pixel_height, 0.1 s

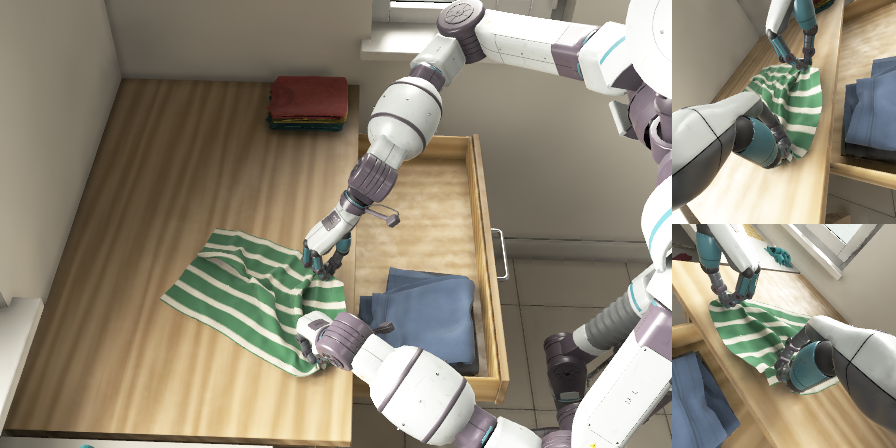R -5 1445 1183, 1 100 0, -90 1 -43, 0, tips 25 55 151, 34 68 154, 6 65 152. L -21 1473 966, -1 100 1, 57 1 -82, 0, tips 21 -56 150, 29 -68 154, 6 -64 152. Base. Camera 1618, 1 74 67, 100 -1 0

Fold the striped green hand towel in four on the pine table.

R327268172t501523489i495480491m500496498 L319352156t504478490i500519492m500505498 B500500500
